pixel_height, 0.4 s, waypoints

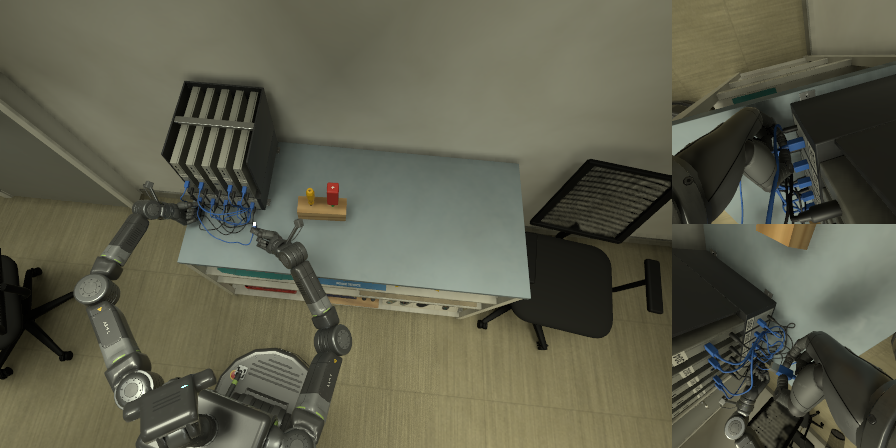R -291 1193 436, -92 -2 39, 11 94 32, 3, tips 17 33 106, 18 58 108, 6 45 63, -10 43 56, -22 42 51. L -513 1298 567, 87 33 37, 35 -94 2, 0, tips 18 -36 106, 20 -51 107, 6 -45 63, -10 -42 56, -22 -42 51. Base. Camera 1354, 1 93 36, 100 -1 0

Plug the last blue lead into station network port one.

R229231208508492522497t500504498i501494496m500500500r500500500l500500500 L202205056500500500517t500512502i498480501m500501508r500502507l500502505 B500500500
